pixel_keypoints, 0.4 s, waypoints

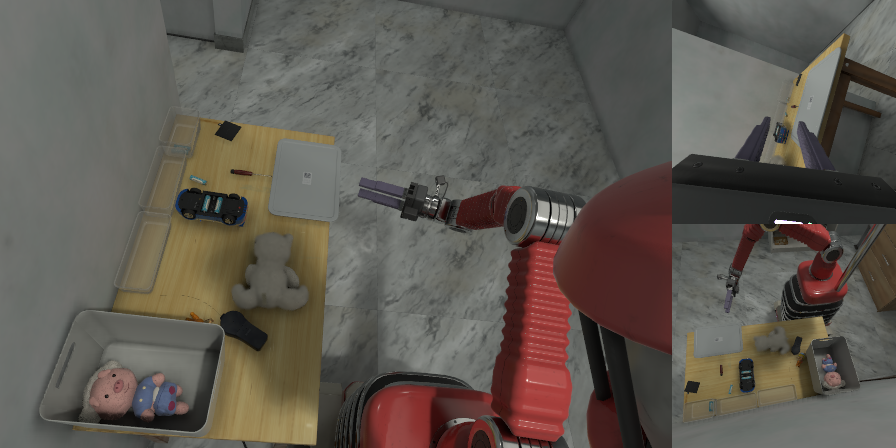R 76 -98 1189, -95 -29 12, 0 41 91, 50. Camera 1043, 16 -51 -84

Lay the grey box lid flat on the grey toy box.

R555465592522430592518450584
